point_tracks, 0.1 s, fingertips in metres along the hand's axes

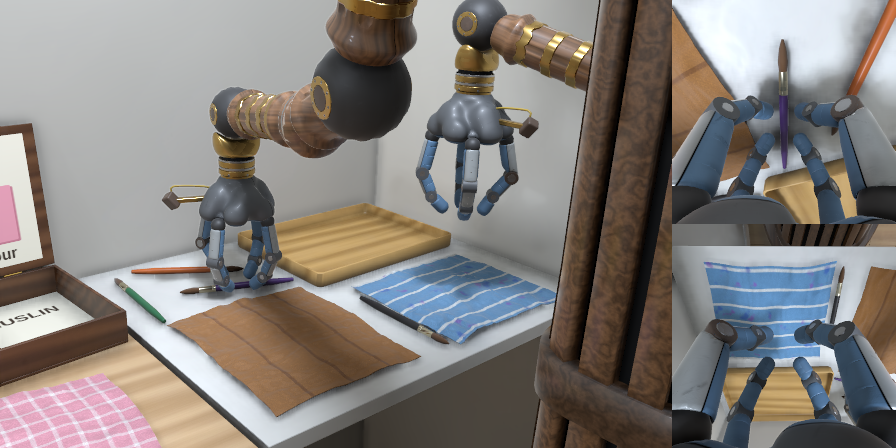R 206 -33 1164, -3 95 32, -100 -6 7, 45, tips 0 -32 179, 32 0 179, 0 32 179, -32 0 179. L -168 89 1239, -3 95 32, -90 -16 40, 45, tips 0 32 179, 32 0 179, 0 -32 179, -32 0 179. Camera 516, 3 -95 -32
0: (468.9, 129.4, 1.125)
1: (482.1, 203.7, 1.162)
2: (441.8, 201.4, 1.166)
3 thumb: (0.000, -0.032, 0.179)
4 index: (0.032, 0.000, 0.179)
5 middle: (0.000, 0.032, 0.179)
6 ring: (-0.032, 0.000, 0.179)
10: (236.7, 208.2, 1.201)
11: (222.3, 270.9, 1.252)
12: (254.0, 278.0, 1.226)
13 thumb: (0.000, 0.032, 0.179)
14 index: (0.032, 0.000, 0.179)
15 middle: (0.000, -0.032, 0.179)
16 ring: (-0.032, 0.000, 0.179)

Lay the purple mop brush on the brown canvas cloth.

0: (469.0, 129.5, 1.125)
1: (482.3, 203.7, 1.162)
2: (441.9, 201.4, 1.166)
3 thumb: (0.000, -0.032, 0.178)
10: (237.0, 213.0, 1.203)
11: (222.4, 275.2, 1.255)
12: (254.3, 282.6, 1.229)
